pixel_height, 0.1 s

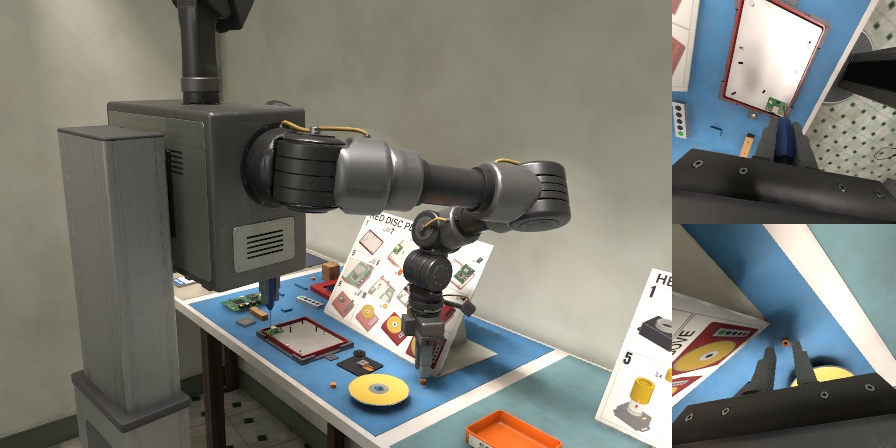R 180 586 1106, 0 100 0, 14 0 -99, 24. L -152 515 1311, 0 100 1, -69 1 -73, 19. Base. Camera 622, 0 25 97, 100 -1 0

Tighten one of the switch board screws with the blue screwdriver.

R422366037500500500500 L269297105500528500481
